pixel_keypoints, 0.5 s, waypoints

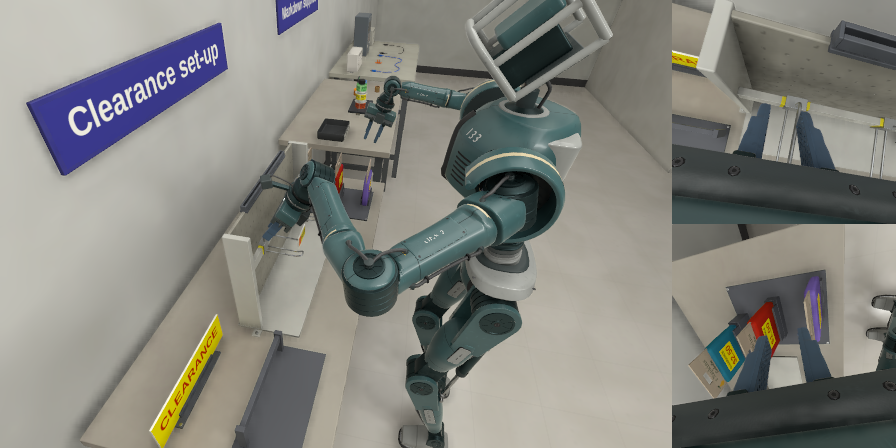R 137 -338 1465, -32 76 57, 93 35 5, 30. L -161 16 928, -58 56 59, 20 -61 77, 30. Base. Camera 900, 3 -79 -62

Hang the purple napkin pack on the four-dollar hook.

R538342523528385524541387518 L454537378425586357430610354
